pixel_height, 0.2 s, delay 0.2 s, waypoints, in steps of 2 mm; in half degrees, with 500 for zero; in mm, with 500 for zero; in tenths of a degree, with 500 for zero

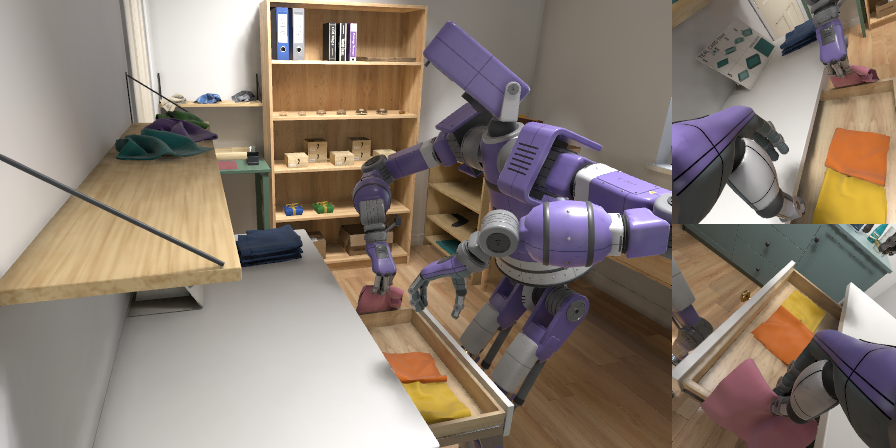R 143 627 1219, -5 98 18, 28 18 -94, 0, tips 15 36 125, 21 50 126, 6 52 126, -13 47 122. L 225 497 888, 0 100 0, 82 0 -57, 55, tips 15 -12 125, 21 -82 125, 4 -82 125, -13 -82 122. Base. Camera 1460, 1 33 94, 100 -2 0

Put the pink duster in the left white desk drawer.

R382293413498501500500t505538481i498477488m499488494r500500500 L438306482500500500499t500500500i499501500m500500500r500501500 B500500500
